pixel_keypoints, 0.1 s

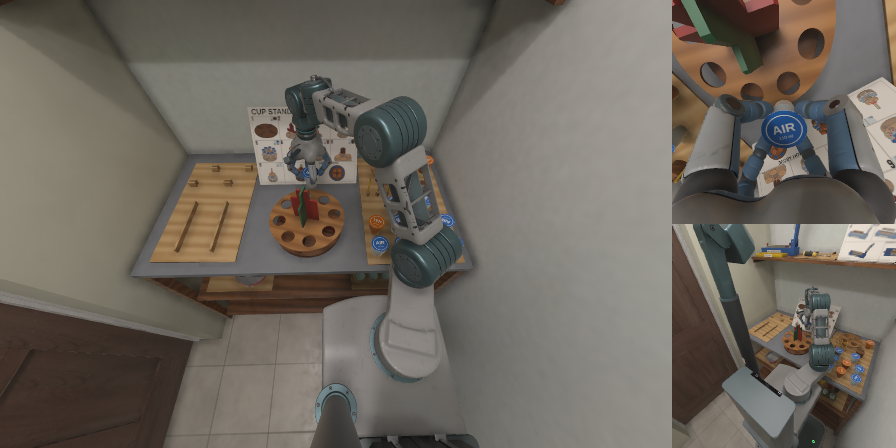R -90 -178 786, -3 52 86, -26 -83 49, 48, tips 0 -32 157, 33 0 158, 0 34 157, -34 0 157. Base. Camera 733, 0 -54 -84

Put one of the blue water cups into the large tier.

R453387488459437494458420485t500504498i492500497m500495498r506500498 B500500500
